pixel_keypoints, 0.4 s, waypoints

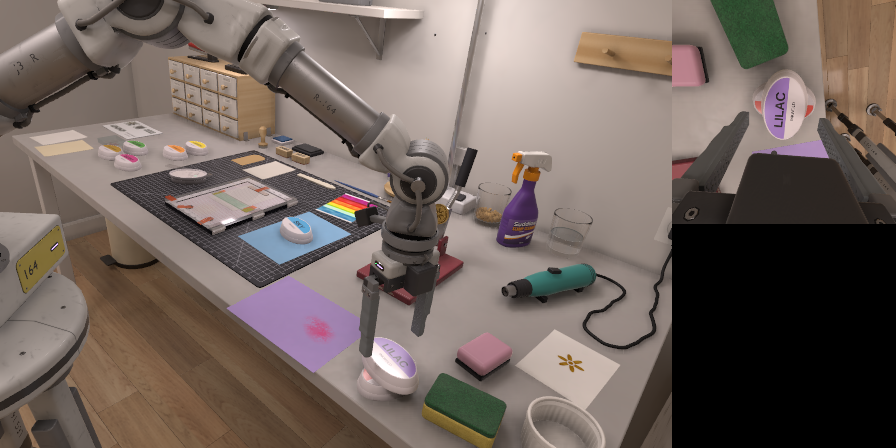R 79 156 634, -7 88 46, -85 19 -49, 80. Camera 504, 7 -89 -46

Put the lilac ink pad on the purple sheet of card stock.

R564599527580685523525720525
